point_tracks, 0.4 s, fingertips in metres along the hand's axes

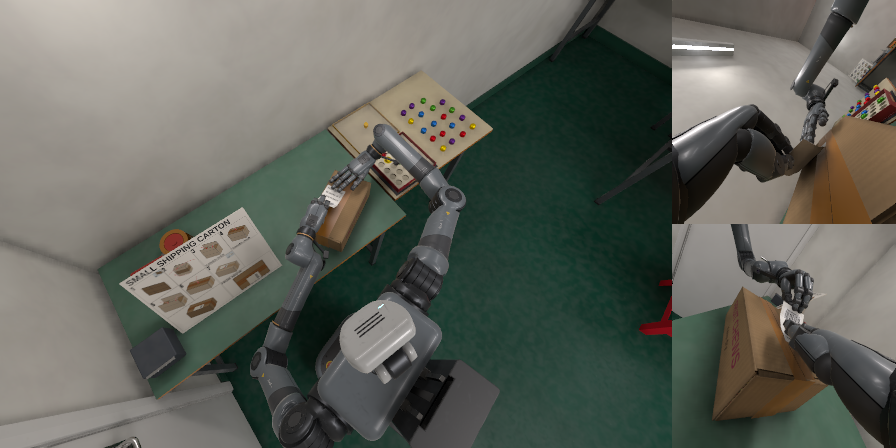R 72 -162 1255, -25 56 79, -78 36 -51, 27, tips 58 103 74, 33 143 96, 6 150 105, -22 141 101. L -42 -74 1137, 16 -48 86, -33 80 50, 0, tips 17 -38 122, 24 -52 124, 6 -51 123, -14 -43 56. Base. Camera 1968, -2 -40 -92
0: (362.5, 161.4, 1.160)
1: (357.2, 181.0, 1.266)
2: (348.4, 184.5, 1.243)
3 thumb: (0.058, 0.103, 0.074)
4 index: (0.033, 0.143, 0.096)
5 middle: (0.006, 0.150, 0.105)
6 ring: (-0.022, 0.141, 0.101)
10: (316.4, 218.1, 1.033)
11: (322.5, 205.0, 1.142)
12: (324.2, 200.4, 1.132)
13 thumb: (0.017, -0.038, 0.122)
14 index: (0.024, -0.052, 0.124)
15 middle: (0.006, -0.051, 0.123)
16 ring: (-0.014, -0.043, 0.056)
base: (0.000, 0.000, 0.000)

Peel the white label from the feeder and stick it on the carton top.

0: (360.9, 166.5, 1.166)
1: (355.8, 185.6, 1.273)
2: (347.0, 189.2, 1.249)
3 thumb: (0.057, 0.104, 0.074)
4 index: (0.033, 0.143, 0.097)
5 middle: (0.006, 0.152, 0.101)
6 ring: (-0.021, 0.144, 0.097)
10: (316.1, 220.8, 1.046)
11: (322.1, 207.6, 1.154)
12: (323.8, 203.1, 1.144)
13 thumb: (0.018, -0.045, 0.120)
14 index: (0.024, -0.047, 0.122)
15 middle: (0.006, -0.048, 0.122)
16 ring: (-0.013, -0.042, 0.056)
